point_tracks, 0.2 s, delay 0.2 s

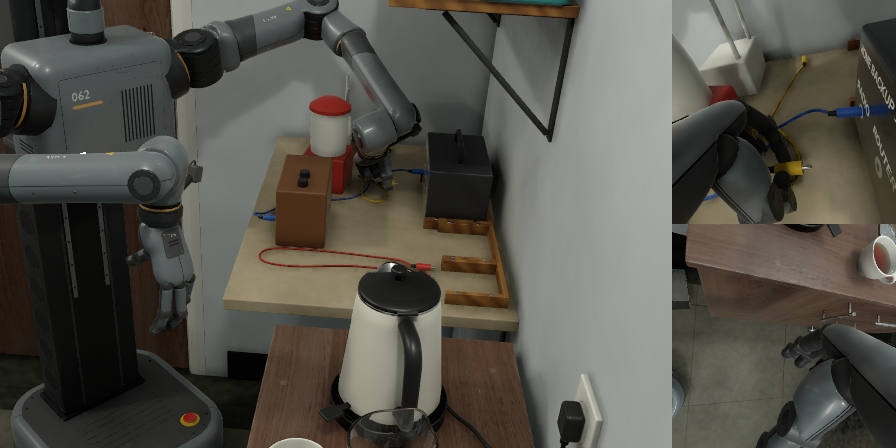R -286 104 1237, -55 57 61, 58 79 -22, 96, tips 17 -13 122, 29 106 124, 6 107 124, -18 107 121. L 110 -86 1771, 30 78 54, 36 44 -83, 0, tips 16 -34 107, 25 -55 109, 6 -45 62, -14 -43 56. Base. Camera 798, 5 -88 -48
0: (185.4, 247.0, 1.164)
1: (132.7, 259.6, 1.249)
2: (171.7, 319.5, 1.224)
3: (0.017, -0.013, 0.122)
4: (0.029, 0.106, 0.124)
5: (0.006, 0.107, 0.124)
6: (-0.018, 0.107, 0.121)
10: (369.2, 139.7, 1.706)
11: (386.0, 186.5, 1.763)
12: (382.3, 182.9, 1.779)
13: (0.016, -0.034, 0.107)
14: (0.025, -0.055, 0.109)
15: (0.006, -0.045, 0.062)
16: (-0.014, -0.043, 0.056)
base: (0.000, 0.000, 0.000)

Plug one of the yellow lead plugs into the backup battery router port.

0: (185.5, 247.1, 1.164)
1: (132.8, 259.7, 1.249)
2: (171.8, 319.6, 1.224)
6: (-0.018, 0.107, 0.122)
10: (387.4, 140.3, 1.705)
11: (405.7, 186.5, 1.761)
12: (402.1, 182.8, 1.778)
13: (0.019, -0.041, 0.104)
14: (0.024, -0.048, 0.105)
16: (-0.013, -0.043, 0.056)
